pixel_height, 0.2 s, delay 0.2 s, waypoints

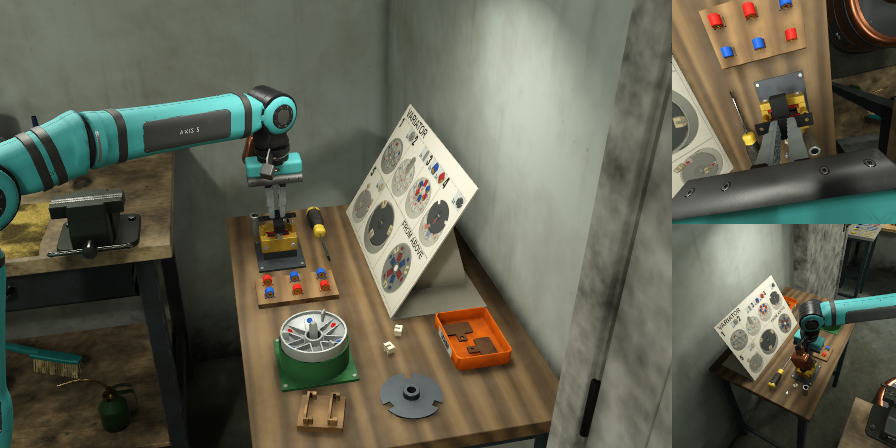R -138 713 1264, 0 100 0, -98 0 -19, 11. Camera 826, -1 51 86, 100 2 0

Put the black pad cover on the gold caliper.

R276213105500500500489
